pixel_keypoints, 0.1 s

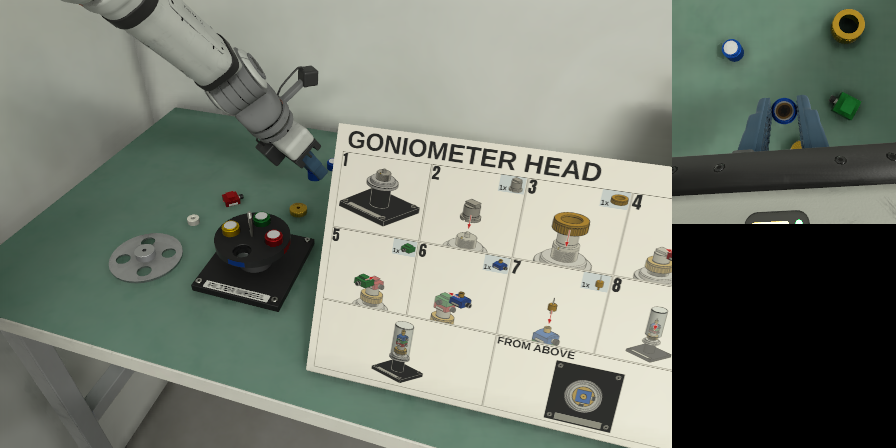R -38 -97 841, 45 43 79, 61 50 -62, 24. Base. Camera 527, 0 -77 -63

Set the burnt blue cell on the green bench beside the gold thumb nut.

R446376539478429526485436544 B500500500
